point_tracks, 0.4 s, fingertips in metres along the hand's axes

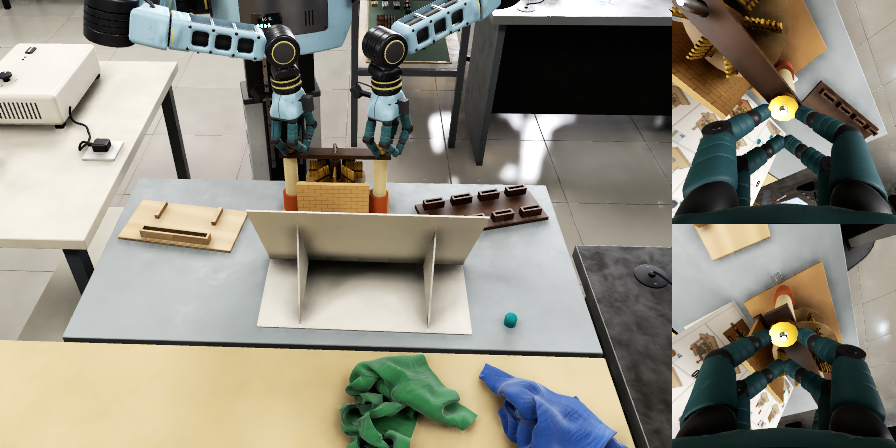R -83 -165 1315, 10 78 61, 47 -58 67, 22, tips 17 -19 131, 19 19 131, -19 5 126, -19 -5 126. L 113 -158 1303, 9 80 60, 66 -50 56, 21, tips 18 17 131, 19 -19 131, -19 -5 127, -19 6 127. Base. Camera 1754, -1 -76 -65
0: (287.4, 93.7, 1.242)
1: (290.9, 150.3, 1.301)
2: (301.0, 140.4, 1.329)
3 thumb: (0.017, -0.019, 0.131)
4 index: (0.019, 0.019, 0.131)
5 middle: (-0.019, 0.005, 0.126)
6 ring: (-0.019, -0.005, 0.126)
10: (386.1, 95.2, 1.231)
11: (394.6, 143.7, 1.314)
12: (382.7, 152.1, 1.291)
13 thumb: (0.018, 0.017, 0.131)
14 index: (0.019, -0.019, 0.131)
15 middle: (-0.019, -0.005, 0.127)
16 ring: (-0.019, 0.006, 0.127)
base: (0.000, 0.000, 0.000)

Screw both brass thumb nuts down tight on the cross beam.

0: (286.4, 93.6, 1.241)
1: (290.0, 148.4, 1.306)
2: (298.3, 143.3, 1.320)
3 thumb: (0.018, 0.004, 0.121)
4 index: (0.018, -0.015, 0.113)
5 middle: (-0.019, -0.012, 0.116)
6 ring: (-0.019, 0.012, 0.116)
10: (385.1, 94.8, 1.232)
11: (391.4, 144.7, 1.312)
12: (383.8, 150.0, 1.297)
13 thumb: (0.018, 0.001, 0.125)
14 index: (0.023, 0.008, 0.119)
15 middle: (-0.019, 0.007, 0.121)
16 ring: (-0.019, -0.006, 0.121)
